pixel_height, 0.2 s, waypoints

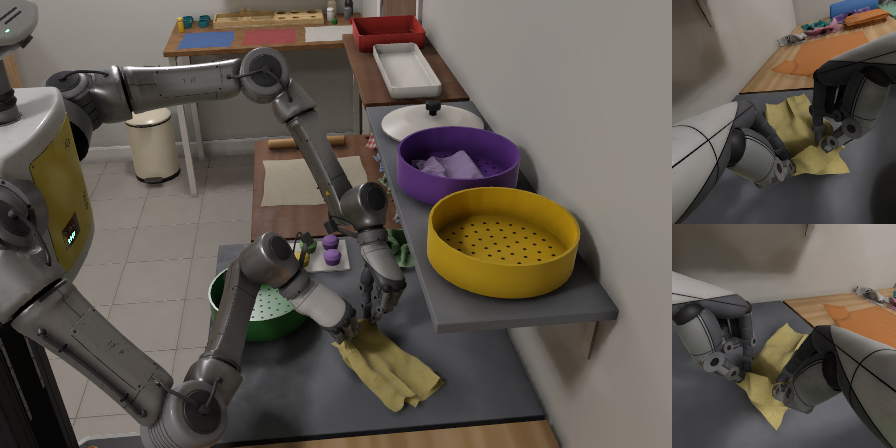R 2 869 974, 28 91 29, 72 0 -69, 0, tips 17 43 133, 18 58 135, 7 48 68, -11 47 60. L 48 870 1019, -24 95 -19, -62 1 79, 0, tips 17 -43 134, 18 -59 135, 7 -48 68, -11 -46 61. Base. Camera 919, -1 54 84, 100 3 0

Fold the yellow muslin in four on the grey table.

R344328064497497497500t501511497i502489496m500499500r500500500 L367312064497497497500t501488496i502513495m500500500r500501500 B500500500
